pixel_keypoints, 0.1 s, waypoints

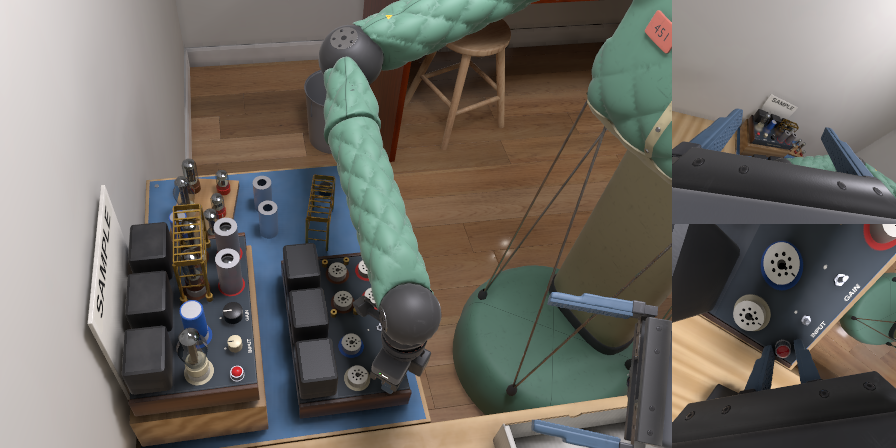R 98 259 1067, -4 62 78, 52 -65 55, 29. L 208 132 601, -96 -16 22, 21 -95 25, 110. Base. Camera 1061, 4 -62 -78

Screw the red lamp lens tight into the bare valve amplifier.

R565676500562745500551709500 L849745500724605500706808500 B500500500
